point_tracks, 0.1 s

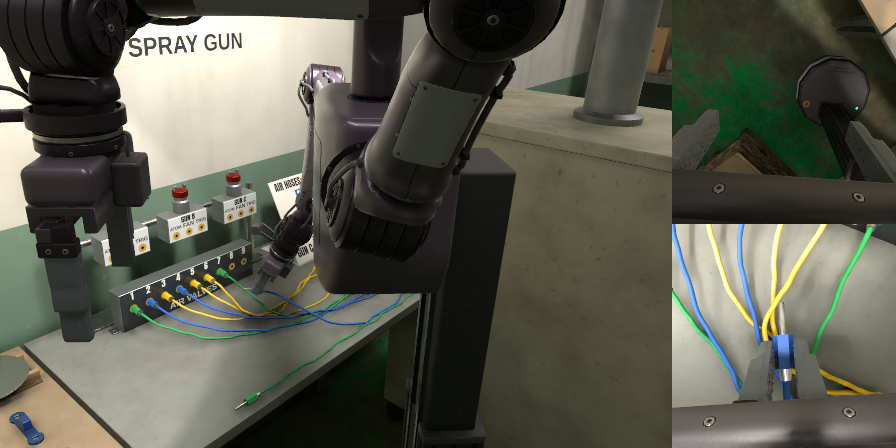R -206 169 1484, -52 74 43, 20 -38 90, 16. L -197 52 473, -3 92 40, -7 -40 91, 110. Base. Camera 846, 3 -92 -40
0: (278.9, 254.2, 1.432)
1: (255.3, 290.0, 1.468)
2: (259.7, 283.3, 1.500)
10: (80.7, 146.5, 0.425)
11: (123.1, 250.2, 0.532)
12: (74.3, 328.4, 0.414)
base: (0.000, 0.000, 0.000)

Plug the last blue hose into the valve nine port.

0: (279.2, 247.0, 1.466)
1: (258.0, 279.0, 1.517)
2: (261.4, 275.7, 1.535)
10: (80.6, 146.4, 0.425)
11: (123.1, 250.2, 0.532)
12: (74.3, 328.3, 0.414)
